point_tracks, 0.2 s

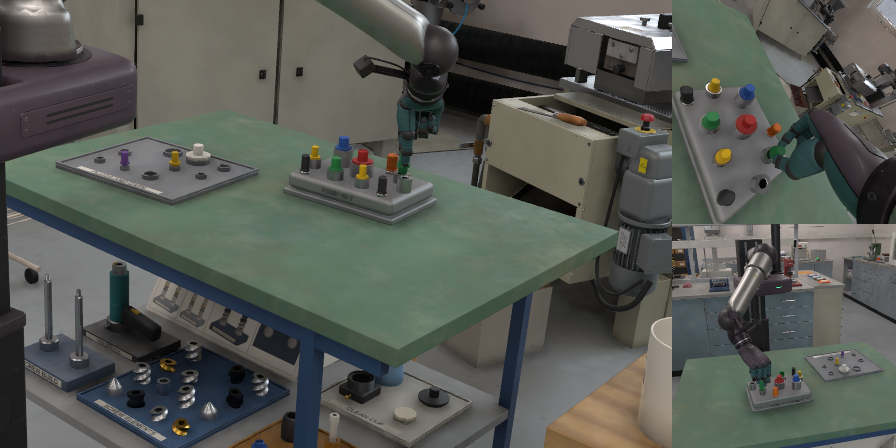R 116 -116 1819, -7 92 39, 0 -39 92, 4, tips 15 33 124, 17 58 126, 7 45 62, -10 43 56, -22 42 51. Base. Camera 621, 7 -93 -36
0: (411.3, 84.5, 1.772)
1: (404.5, 156.2, 1.808)
2: (403.7, 151.5, 1.829)
3: (0.015, 0.033, 0.124)
4: (0.017, 0.058, 0.126)
5: (0.007, 0.045, 0.062)
6: (-0.010, 0.043, 0.056)
7: (-0.022, 0.042, 0.051)
base: (0.000, 0.000, 0.000)

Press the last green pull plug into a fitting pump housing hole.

0: (410.5, 89.2, 1.775)
1: (403.7, 160.3, 1.812)
2: (403.0, 156.3, 1.831)
3: (0.017, 0.049, 0.119)
4: (0.019, 0.041, 0.119)
6: (-0.010, 0.042, 0.056)
